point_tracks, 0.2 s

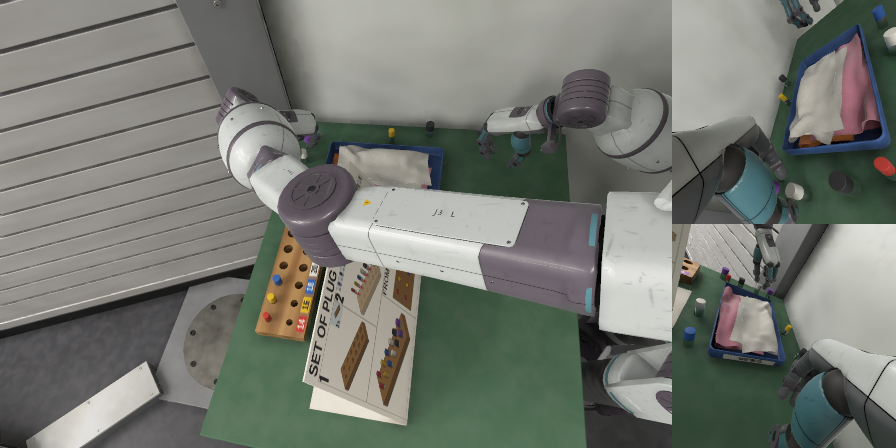R 384 -156 1052, 15 52 84, -74 -51 44, 36, tips 21 29 154, 30 86 154, 6 86 154. L -90 -204 1194, 2 31 95, -89 43 -12, 17, tips 21 -32 154, 23 -84 155, 8 -55 93. Base. Camera 945, -14 -52 -84
0: (508.7, 119.5, 0.951)
1: (510.6, 161.5, 1.040)
2: (488.9, 150.7, 1.065)
3: (0.021, 0.029, 0.154)
4: (0.030, 0.086, 0.154)
5: (0.006, 0.086, 0.154)
10: (296.0, 122.1, 1.080)
11: (294.6, 148.8, 1.192)
12: (307.1, 143.1, 1.196)
13: (0.021, -0.032, 0.154)
14: (0.023, -0.084, 0.155)
15: (0.008, -0.055, 0.093)
base: (0.000, 0.000, 0.000)

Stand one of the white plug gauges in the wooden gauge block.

0: (508.7, 119.5, 0.952)
1: (510.6, 161.6, 1.040)
2: (488.9, 150.7, 1.065)
3: (0.022, 0.029, 0.153)
4: (0.030, 0.086, 0.155)
5: (0.006, 0.086, 0.155)
10: (296.6, 124.0, 1.085)
11: (295.1, 150.5, 1.197)
12: (307.5, 144.8, 1.201)
15: (0.008, -0.054, 0.093)
